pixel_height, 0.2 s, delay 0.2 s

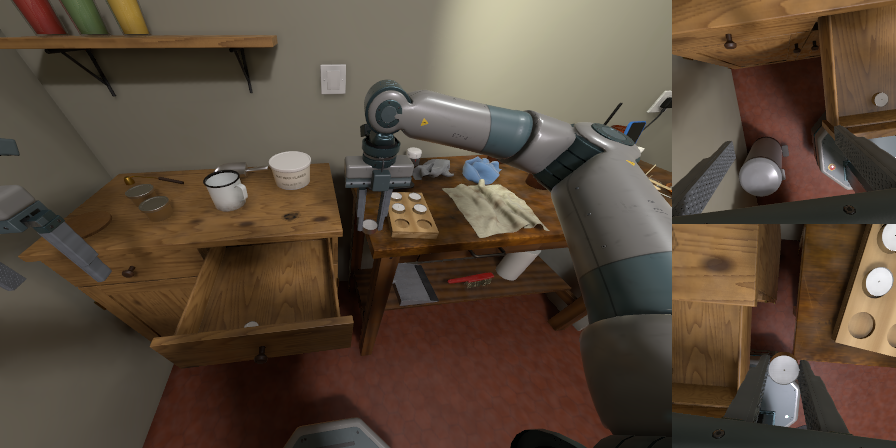R 82 360 406, 0 100 0, 100 0 5, 37. L -479 323 228, 0 100 0, 99 0 12, 128. Base. Head -7 41. Camera 589, 0 66 75, 100 0 0

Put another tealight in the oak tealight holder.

R406217227500502499498 L056276266500500500500 B500500500
